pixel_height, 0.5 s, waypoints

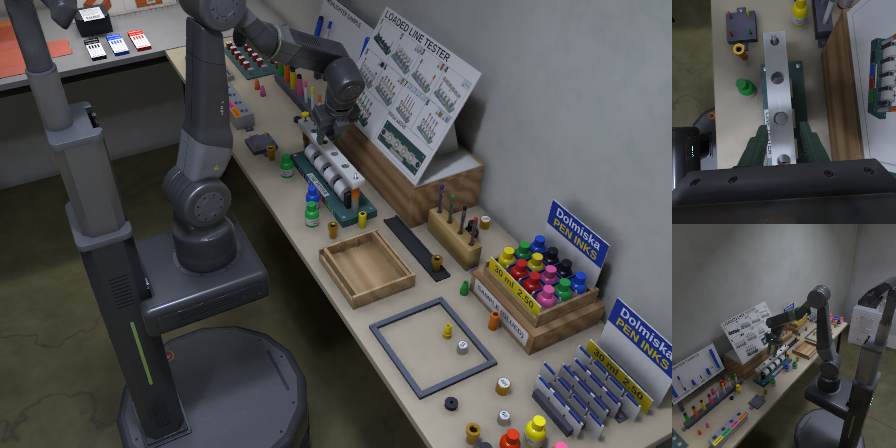R -24 929 1421, -18 91 36, 89 0 45, 40. Base. Camera 1088, 0 65 76, 100 1 0

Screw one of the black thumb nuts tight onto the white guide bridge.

R307093178481439484500 B500500500
